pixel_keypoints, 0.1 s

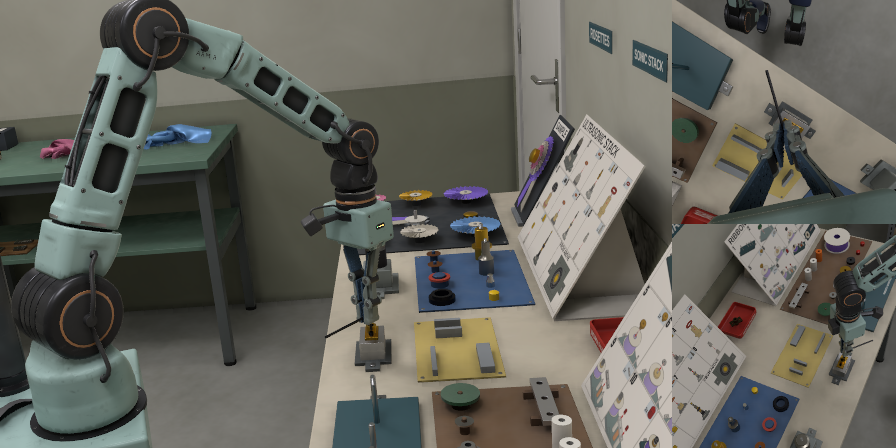R 50 139 1362, 10 95 31, -68 -16 71, 3. Base. Camera 646, -10 -94 -31

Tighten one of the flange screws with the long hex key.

R525523499537627503526627495
